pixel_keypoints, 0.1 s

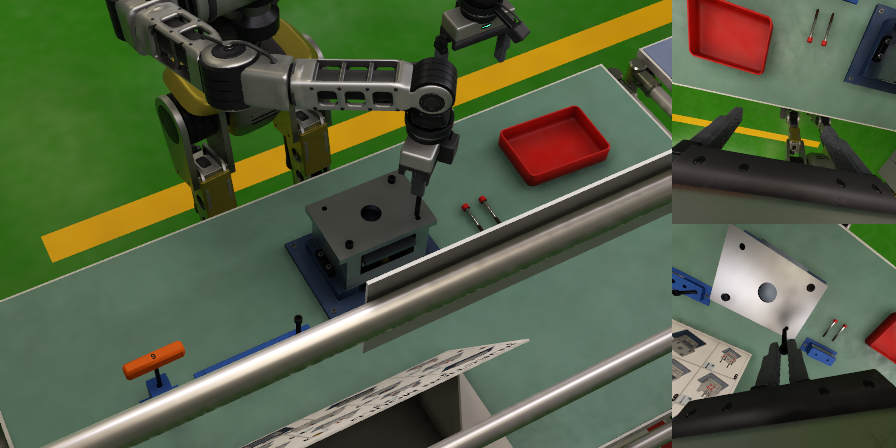R 128 -62 1593, -2 61 79, 35 -74 57, 12. L 227 -269 1768, -2 60 80, -88 36 -30, 110. Base. Camera 2374, 2 -60 -80

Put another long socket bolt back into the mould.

R591359503583446505586432501 L641181500598281500665243500
